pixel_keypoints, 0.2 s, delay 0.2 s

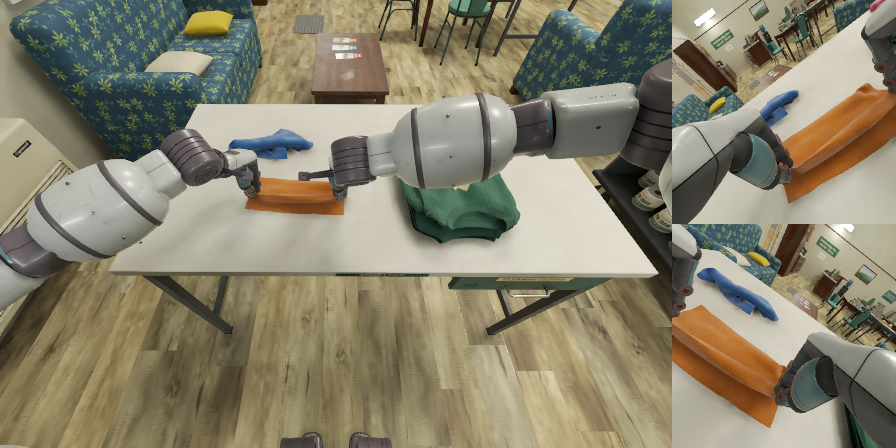R 9 -91 756, 0 55 83, -2 -83 55, 0, tips 21 48 154, 29 60 154, 6 61 155. L -237 -100 760, 1 54 84, -13 83 -54, 0, tips 21 -47 155, 30 -65 156, 6 -63 154. Base. Head 0 55. Camera 1424, 0 -57 -82

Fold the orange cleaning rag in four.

R503406504502460500502448506t503521493i499489496m501493497 L403402504415455500418443506t502479493i499514495m500505497 B500500500 E500499
